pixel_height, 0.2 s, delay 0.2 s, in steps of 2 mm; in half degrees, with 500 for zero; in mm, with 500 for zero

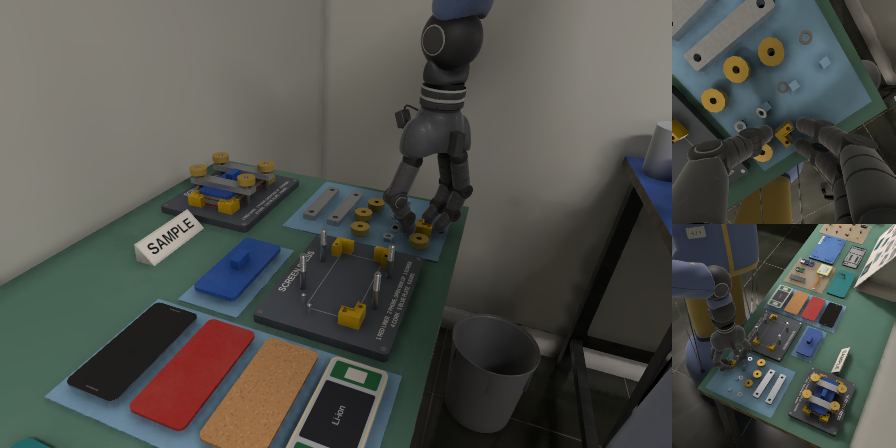R 150 328 598, 0 100 0, 88 0 48, 29, tips 0 -26 177, 15 25 178, -15 25 178. Camera 1157, 2 50 87, 100 -4 0

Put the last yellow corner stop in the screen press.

R422218415500500500489t500506500i500494500m500495500
